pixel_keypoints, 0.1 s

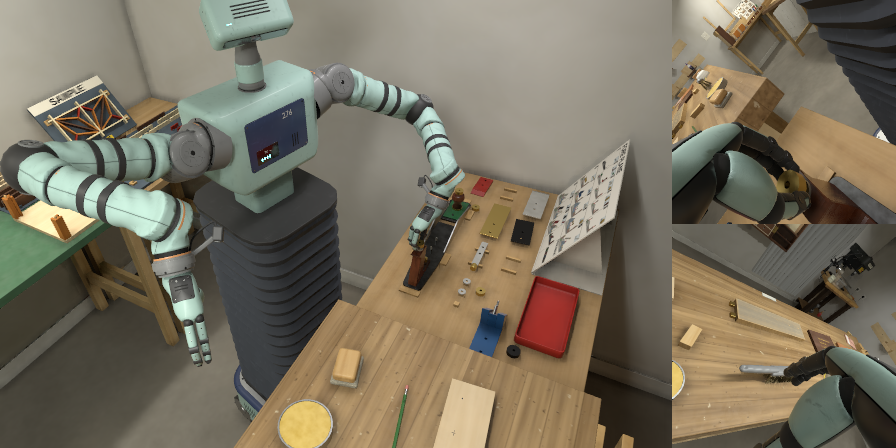R -222 183 837, 5 77 63, 28 60 -75, 81, tips 13 -10 103, 18 89 104, 3 90 105. L 231 52 1406, 5 77 64, 65 -51 56, 17, tips 14 -25 104, 21 -54 105, 5 -56 105. Base. Camera 1081, -5 -77 -63

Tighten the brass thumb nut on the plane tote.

R349588500363630500369699500 L585476499585525493579529504t498485495i498508498m500509497 B500500500
